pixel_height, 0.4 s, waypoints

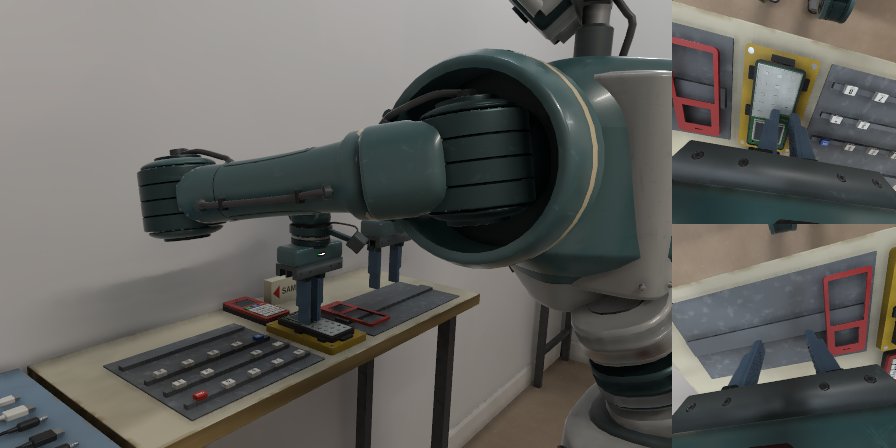R 102 283 1009, 0 100 0, -64 0 -77, 55. L -37 300 844, 0 100 0, -65 0 -76, 14. Base. Camera 341, 0 17 99, 100 -2 0

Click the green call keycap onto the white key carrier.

R383278059500500500500 L308320029500500500496 B499500500
